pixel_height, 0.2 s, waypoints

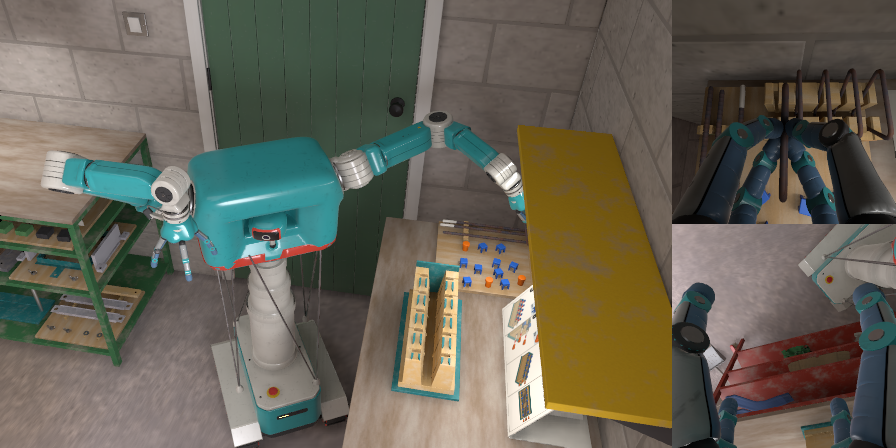R -358 998 1116, 0 100 0, 95 0 33, 126, tips 0 -73 123, 72 0 123, 0 72 123, -72 0 123. L 615 1101 1414, 65 75 -11, 39 -46 -80, 4, tips 0 11 123, 10 0 124, 0 -6 122, -6 0 122. Base. Camera 1287, 1 62 78, 100 -1 0

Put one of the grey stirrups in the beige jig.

R183256289500500500500 L504222213505499506496t500494497i490501495m500506497r503501498 B501500500
